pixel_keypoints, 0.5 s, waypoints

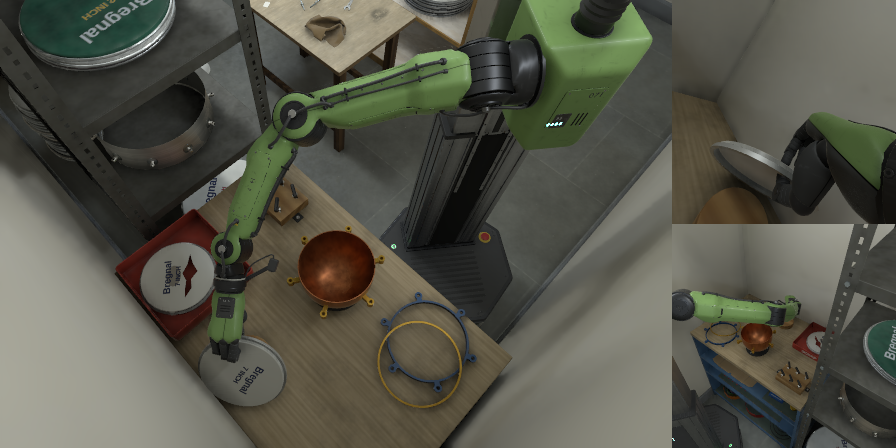R -206 266 963, -3 78 62, -8 62 -78, 0, tips 17 34 107, 19 54 108, 6 43 74, -10 40 66. Base. Camera 1116, 0 -46 -89

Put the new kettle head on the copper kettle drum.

R393636492401687493398699493t501506497i501496498m500500499r500500499 B500500500
